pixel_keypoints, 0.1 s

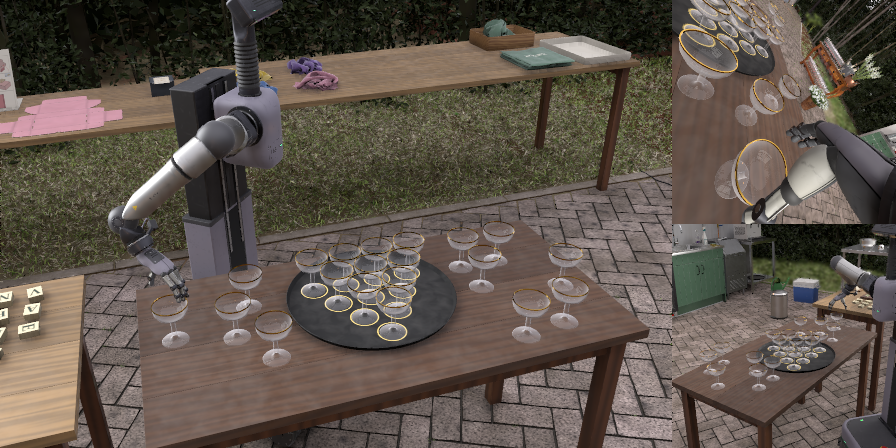R -414 162 1611, 3 88 48, 86 23 -46, 81, tips 13 -17 100, 18 95 101, 4 96 102, -11 96 99. Base. Camera 1055, -3 -88 -48

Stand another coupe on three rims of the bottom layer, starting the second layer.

R326536501319590501349607501t500498499i500502499m500502498r500502499 B500500500
